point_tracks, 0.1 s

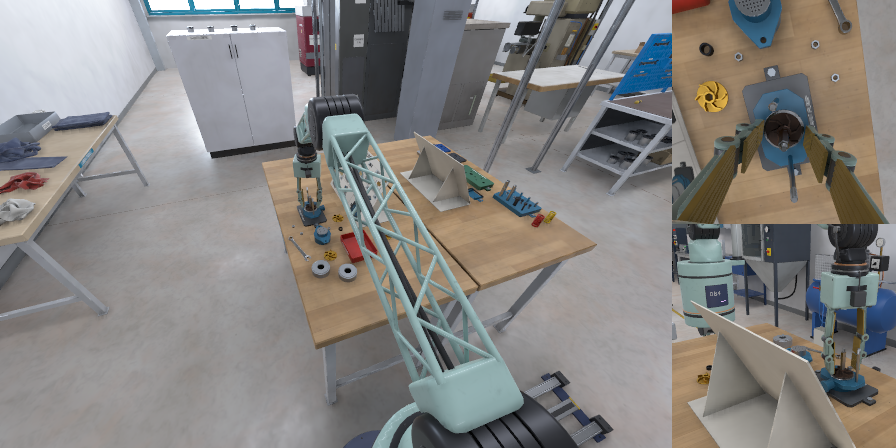R -128 -110 1293, 0 75 66, -100 -1 1, 64. Camera 858, 0 -75 -67
0: (307.8, 180.5, 1.214)
1: (317.8, 201.2, 1.293)
2: (301.1, 201.0, 1.294)

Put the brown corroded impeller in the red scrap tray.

0: (308.0, 181.9, 1.219)
1: (318.0, 202.4, 1.298)
2: (301.3, 202.2, 1.299)
